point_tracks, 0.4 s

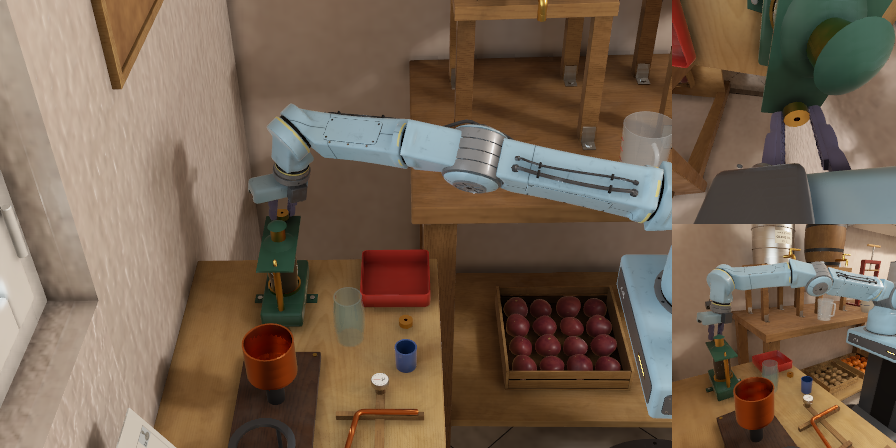R -91 -28 1734, -10 70 71, -91 22 -34, 25. Camera 1224, -6 -78 -62
0: (291.4, 161.8, 1.649)
1: (298.4, 206.0, 1.742)
2: (276.3, 211.0, 1.726)

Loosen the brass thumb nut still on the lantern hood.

0: (292.6, 162.2, 1.652)
1: (301.6, 204.3, 1.750)
2: (274.5, 213.6, 1.724)
